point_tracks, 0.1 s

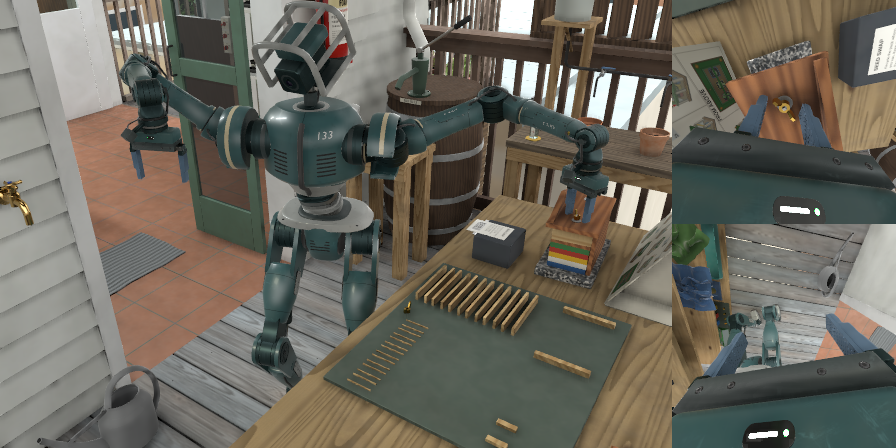R -432 -122 1500, 3 88 47, -97 -8 21, 110. L 632 -27 1573, 3 88 48, -48 -41 78, 46. Base. Camera 920, -3 -88 -47
0: (153.6, 128.2, 1.443)
1: (185.8, 176.0, 1.486)
2: (138.1, 172.4, 1.514)
10: (584.8, 170.4, 1.516)
11: (567.1, 207.8, 1.599)
12: (586.9, 217.7, 1.548)
base: (0.000, 0.000, 0.000)

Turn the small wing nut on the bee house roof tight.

0: (153.5, 128.3, 1.443)
1: (185.7, 176.1, 1.486)
2: (138.1, 172.6, 1.514)
10: (584.8, 170.3, 1.516)
11: (564.1, 209.5, 1.590)
12: (589.9, 215.7, 1.556)
